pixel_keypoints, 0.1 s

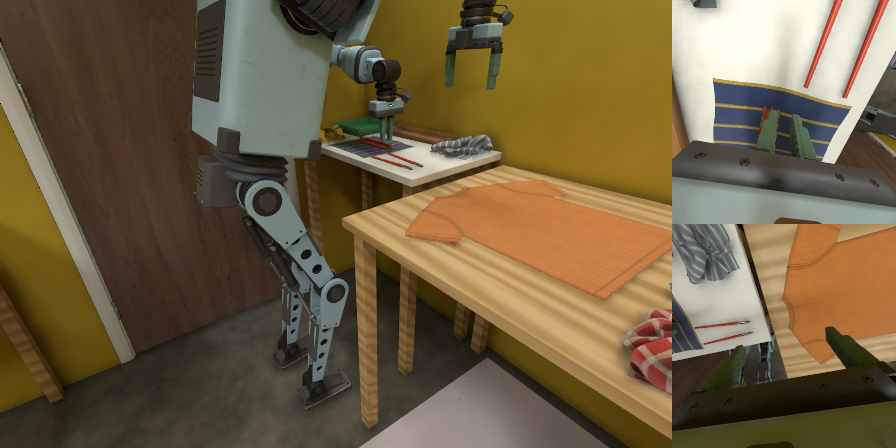R 321 -340 842, 6 89 44, 53 35 -77, 110. L 172 -301 1207, 6 89 44, -87 26 -42, 18. Base. Camera 1127, -6 -89 -44

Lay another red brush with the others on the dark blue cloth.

R637203500 L554316468549373469558370469 B500500500
